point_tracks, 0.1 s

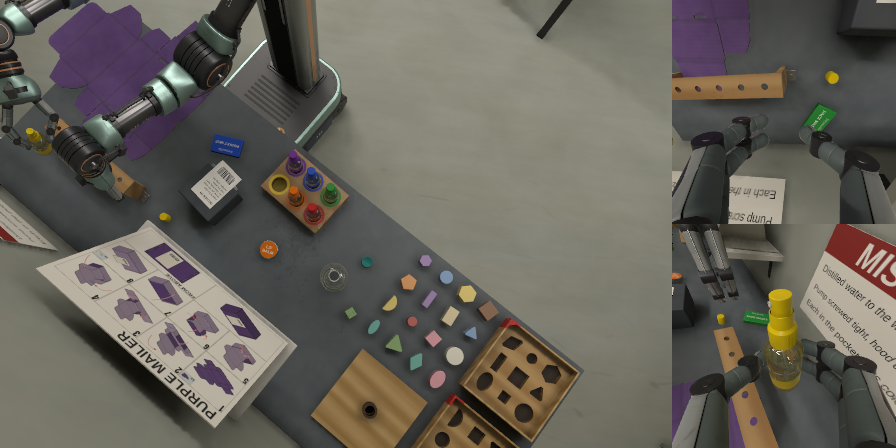R -706 -199 1127, 17 90 39, -88 32 -35, 30, tips 0 -24 145, 12 23 146, -12 24 146. L -548 -90 1143, -21 23 95, 69 72 -2, 33, tips 0 26 145, 12 -25 147, -12 -24 146. Base. Camera 1303, 0 -17 -99
0: (15.0, 87.7, 1.080)
1: (48.7, 136.3, 1.135)
2: (25.4, 141.8, 1.118)
3: (0.000, -0.024, 0.145)
4: (0.012, 0.023, 0.146)
5: (-0.012, 0.024, 0.146)
10: (93.7, 168.9, 1.029)
11: (114.7, 193.7, 1.142)
12: (99.5, 177.7, 1.143)
13: (0.000, 0.026, 0.145)
14: (0.012, -0.025, 0.147)
15: (-0.012, -0.024, 0.146)
base: (0.000, 0.000, 0.000)

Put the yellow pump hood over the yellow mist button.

0: (15.0, 87.6, 1.080)
1: (45.3, 137.1, 1.133)
2: (28.8, 141.0, 1.120)
3: (0.000, 0.007, 0.131)
4: (0.012, 0.001, 0.138)
5: (-0.012, -0.001, 0.137)
10: (106.6, 176.3, 1.054)
11: (129.1, 200.5, 1.168)
12: (111.7, 187.4, 1.169)
15: (-0.012, -0.025, 0.147)
